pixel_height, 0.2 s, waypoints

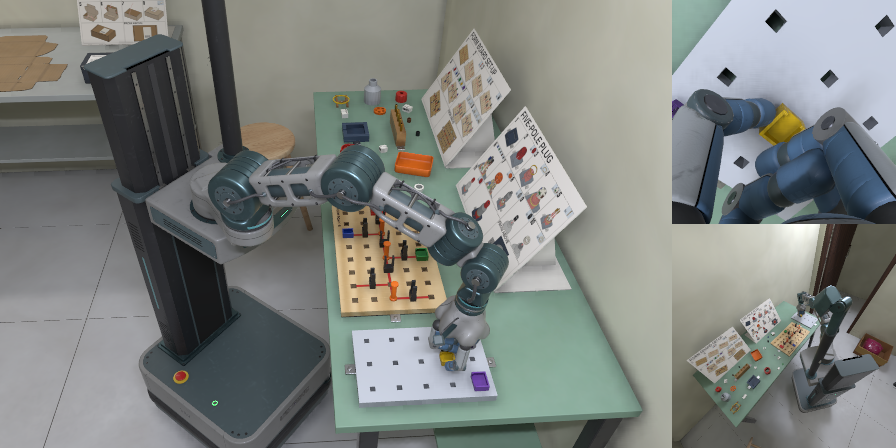R 241 1003 721, -12 99 0, -6 0 100, 23, tips 0 -23 159, -15 0 129, 0 20 159, 23 0 97. Base. Camera 1042, 0 66 75, 100 -1 0

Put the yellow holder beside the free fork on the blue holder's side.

R447354038500500500485t500502498i498500498m500496498r501500502 B500500500
